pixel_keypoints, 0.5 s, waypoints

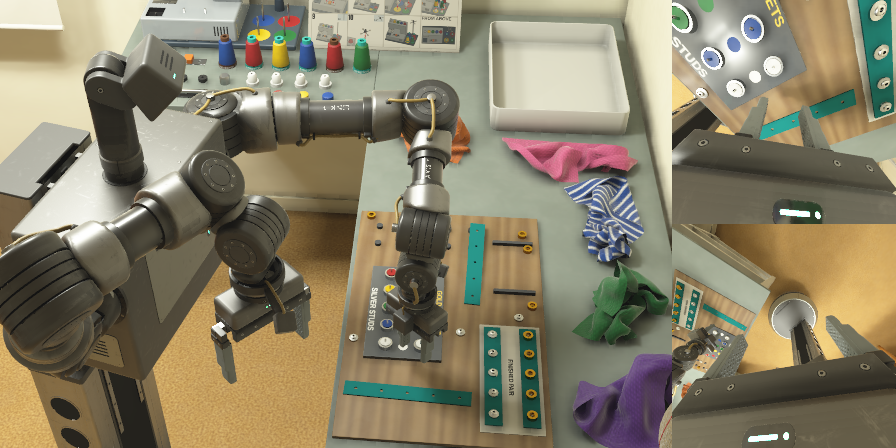R -94 169 1320, 3 75 66, -77 44 -46, 110. L 147 229 1825, 3 75 66, 68 47 -57, 44. Base. Camera 1452, -3 -75 -66

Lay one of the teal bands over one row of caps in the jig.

R422591500 L572653480573740478567700484 B500500500
